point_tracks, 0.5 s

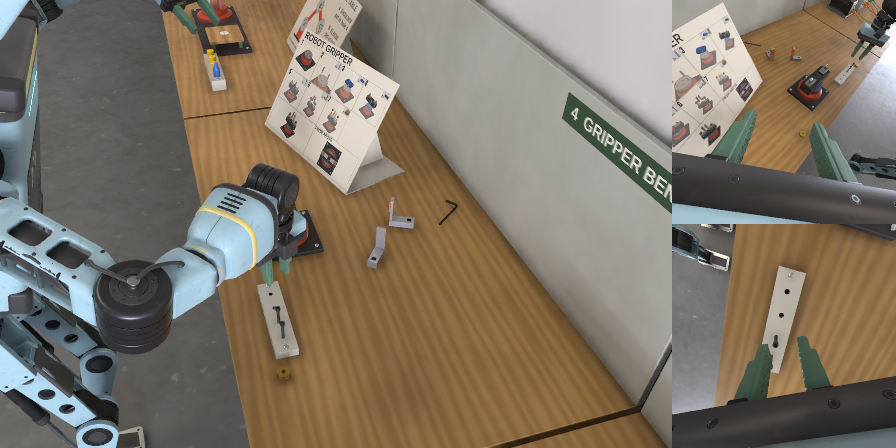R -112 90 1174, -3 71 70, 73 -46 51, 30. L -316 -479 1499, 62 79 -6, -65 47 -59, 60. Base. Camera 938, 1 -78 -63
0: (273.1, 225.6, 1.090)
1: (265.0, 277.7, 1.162)
2: (285.6, 264.3, 1.187)
10: (172.6, -15.7, 1.506)
11: (189.6, 27.4, 1.476)
12: (215.5, 18.0, 1.523)
base: (0.000, 0.000, 0.000)

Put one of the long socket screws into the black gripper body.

0: (271.7, 238.4, 1.093)
1: (265.0, 294.2, 1.154)
2: (284.9, 280.6, 1.183)
10: (172.6, -15.8, 1.506)
11: (189.6, 27.3, 1.476)
12: (215.5, 17.9, 1.523)
